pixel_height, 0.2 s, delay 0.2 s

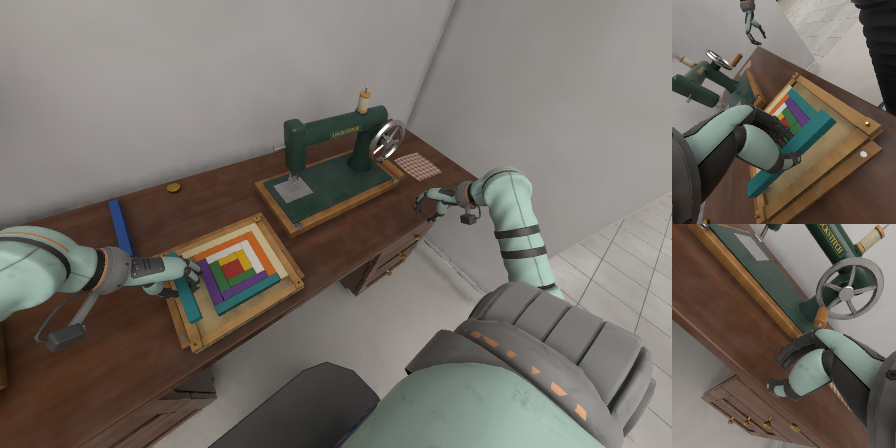R 310 442 403, 0 100 0, -59 0 80, 24, tips 12 21 104, 20 58 105, 5 58 105. L -230 446 162, 0 100 0, -80 0 -60, 15, tips 13 -25 104, 20 -52 105, 5 -52 106. Base. Head -37 41. Camera 519, 11 78 61, 99 -13 0

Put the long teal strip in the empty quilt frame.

R424214077t500500500i500499500m500500500 L188292050500501500486t502484495i499508497m500507497 B500500500 E501500
